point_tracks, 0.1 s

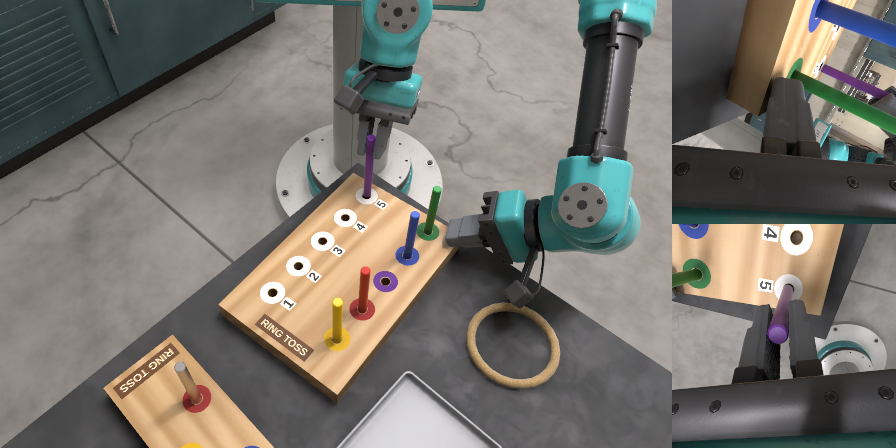R 51 -111 790, -12 83 54, -94 -26 20, 11. L 173 12 804, -83 9 55, -47 -65 -60, 0. Camera 691, 0 -61 -80
0: (385.9, 58.9, 0.725)
1: (382.5, 146.2, 0.787)
2: (361.0, 140.9, 0.793)
10: (542.8, 223.8, 0.738)
11: (453.6, 226.8, 0.798)
12: (458.4, 235.8, 0.810)

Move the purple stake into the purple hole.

0: (390.1, 54.2, 0.694)
1: (382.3, 144.4, 0.758)
2: (367.8, 140.8, 0.762)
10: (540.9, 225.9, 0.743)
11: (452.6, 229.5, 0.804)
12: (457.6, 238.6, 0.816)
